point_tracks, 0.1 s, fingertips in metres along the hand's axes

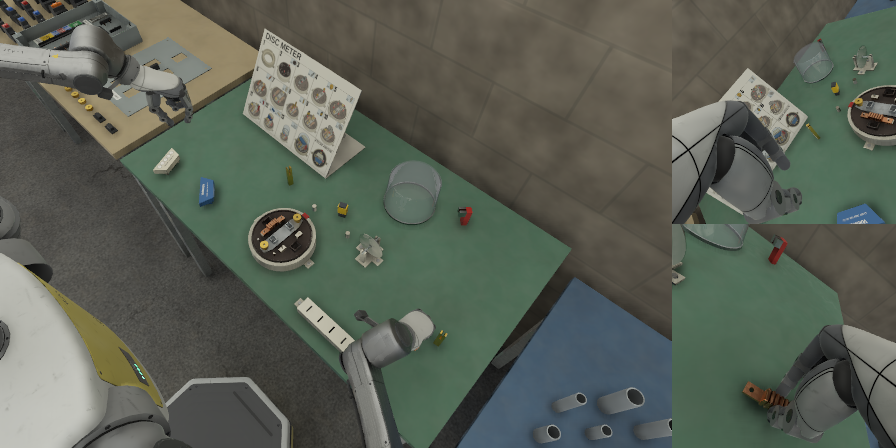R 176 276 1022, -1 54 84, 79 -51 33, 3, tips 16 36 134, 17 64 135, 7 47 72, -11 44 63. L -393 -260 1028, 0 54 84, -96 24 -16, 12, tips 15 -30 134, 16 -71 136, 7 -47 80, -11 -43 71. Base. Camera 1044, 1 -54 -84
0: (414.2, 317.4, 0.921)
1: (402.7, 337.0, 1.019)
2: (409.5, 331.4, 1.026)
3 thumb: (0.016, 0.036, 0.134)
4 index: (0.017, 0.064, 0.135)
5 middle: (0.007, 0.047, 0.072)
6 ring: (-0.011, 0.044, 0.063)
10: (160.2, 78.4, 0.927)
11: (170.8, 119.9, 1.025)
12: (183.8, 117.3, 1.030)
13 thumb: (0.015, -0.030, 0.134)
14 index: (0.016, -0.071, 0.136)
15 middle: (0.007, -0.047, 0.080)
16 ring: (-0.011, -0.043, 0.071)
base: (0.000, 0.000, 0.000)

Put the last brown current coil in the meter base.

0: (412.3, 315.6, 0.922)
1: (401.4, 335.0, 1.020)
2: (407.3, 330.1, 1.026)
3 thumb: (0.018, 0.052, 0.128)
4 index: (0.019, 0.048, 0.129)
5 middle: (0.007, 0.047, 0.070)
6 ring: (-0.011, 0.045, 0.061)
14 index: (0.017, -0.070, 0.136)
